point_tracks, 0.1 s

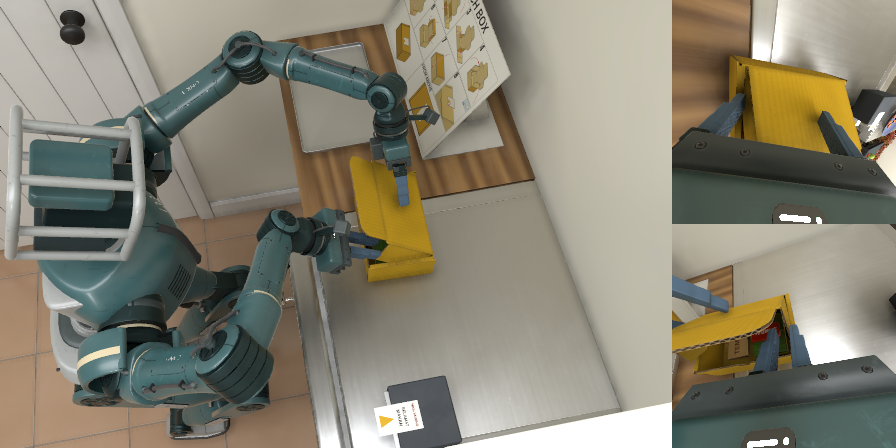R 69 46 1232, 81 16 56, 13 89 -44, 16. L 129 -80 1321, 16 80 58, 10 57 -81, 99. Base. Camera 1262, -3 -45 -89
0: (319.3, 237.8, 1.164)
1: (369.5, 238.6, 1.240)
2: (372.4, 255.6, 1.224)
10: (391.4, 133.0, 1.252)
11: (403.2, 200.2, 1.273)
12: (393.0, 169.6, 1.370)
base: (0.000, 0.000, 0.000)

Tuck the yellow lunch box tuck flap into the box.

0: (305.2, 222.2, 1.146)
1: (355.7, 224.9, 1.224)
2: (358.5, 241.9, 1.209)
10: (391.7, 139.2, 1.260)
11: (401.8, 205.7, 1.287)
12: (391.7, 172.7, 1.381)
